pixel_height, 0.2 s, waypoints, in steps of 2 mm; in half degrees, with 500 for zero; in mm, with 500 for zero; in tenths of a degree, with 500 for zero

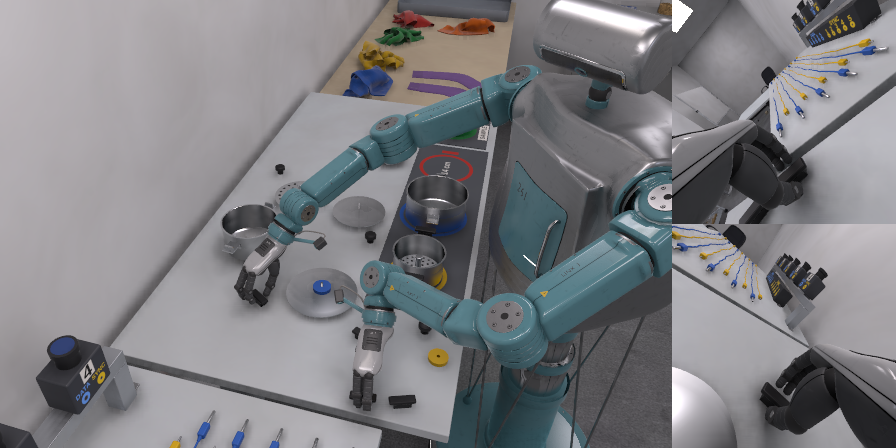R -178 924 965, -13 98 -11, -74 -17 -64, 28, tips 15 25 124, 21 68 125, 4 68 125. L 51 925 693, -3 99 -17, 16 17 97, 28, tips 15 -25 124, 21 -69 125, 4 -69 125. Base. Camera 1796, 0 60 80, 100 0 0

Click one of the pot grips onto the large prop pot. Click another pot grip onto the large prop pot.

R258293436500500500491t500504500i500495500m500495500 L362393436500500500491t500495500i500504500m500504500 B500500500
